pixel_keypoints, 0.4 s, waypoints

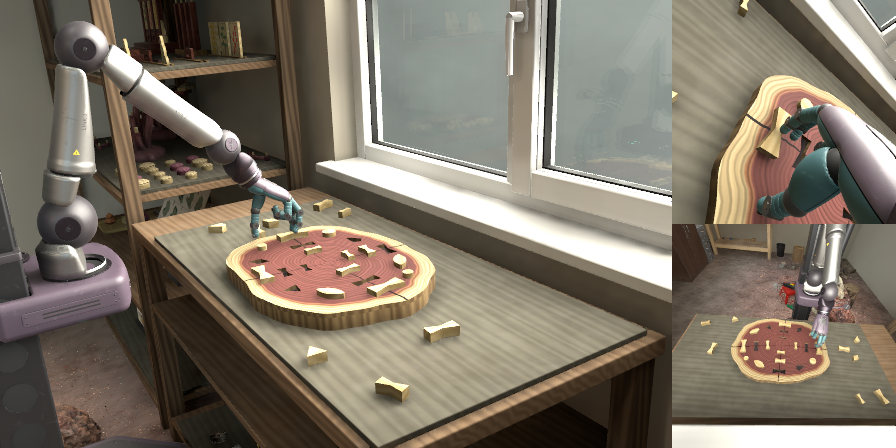R -145 13 1582, 4 97 23, 91 -13 39, 79, tips 15 0 124, 24 94 125, 6 94 125, -10 41 65, -22 40 58. Base. Camera 582, -6 -95 -31

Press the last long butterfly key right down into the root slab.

R435444503417523502459514504t500500500i500501500m500501500r500499501l501499501 B500500500
